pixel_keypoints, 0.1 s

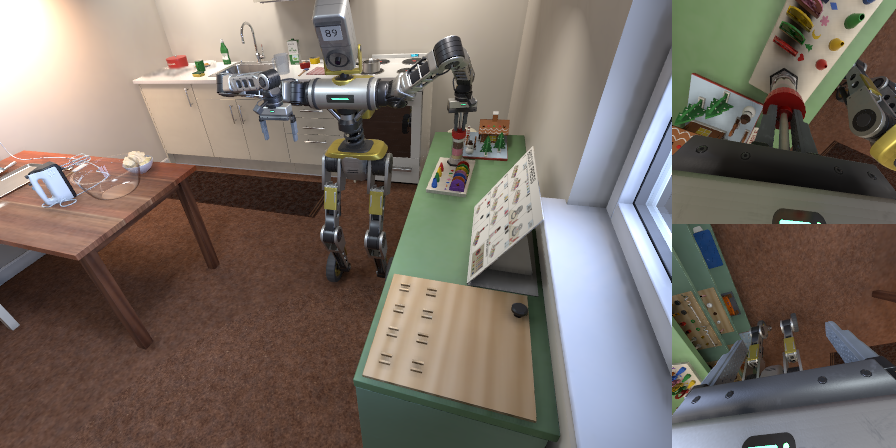R -207 -327 1375, 10 80 59, -94 -11 32, 110. L 529 -413 1566, 9 80 59, -99 2 13, 21. Base. Camera 831, -10 -80 -59

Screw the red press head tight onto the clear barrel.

R438322500 L625313500619355499625356501 B500500500
